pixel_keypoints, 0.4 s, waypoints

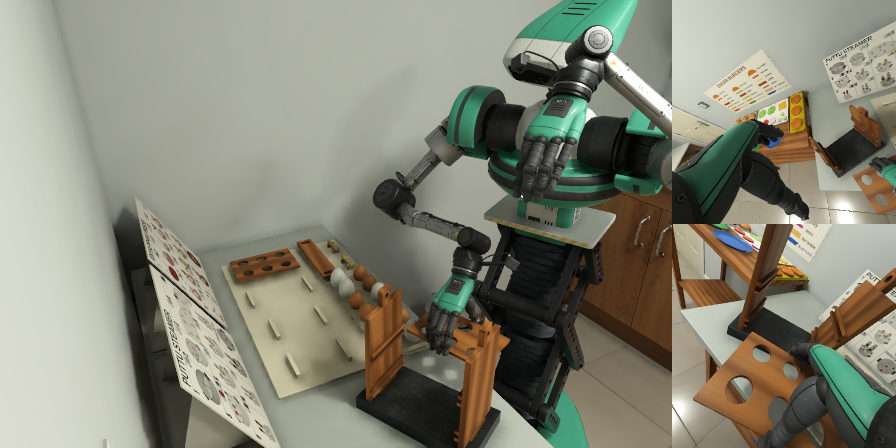R 280 257 1141, 12 93 34, -69 33 -65, 96, tips 15 -21 118, 21 114 119, 4 113 122, -12 113 118, -28 106 101. L 330 -72 828, 4 89 45, 66 -36 66, 96, tips 15 12 123, 21 -106 124, 4 -106 125, -13 -107 122, -28 -104 102. Base. Camera 829, -4 -89 -44

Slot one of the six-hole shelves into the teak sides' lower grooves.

R620628478634678483610719476t496520505i499483505m500489502r501490503l499500500 L708325501711418500683449500 B500500500
